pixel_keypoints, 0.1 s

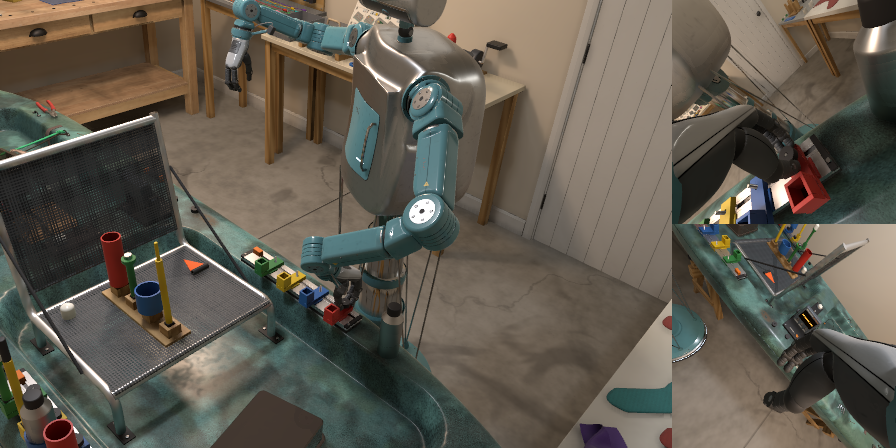R -296 -451 2006, 11 66 75, -55 67 -51, 44, tips 15 17 125, 23 76 125, 7 76 126. L 23 196 1577, -7 82 56, -66 39 -65, 20, tips 16 -29 124, 24 -63 125, 6 -65 125. Base. Camera 1066, 6 -83 -55

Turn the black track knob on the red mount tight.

R398239500412281499401295501t500500500i500500500m500500500 L512558501504616506513614495t500495499i500501500m500502499 B500500500
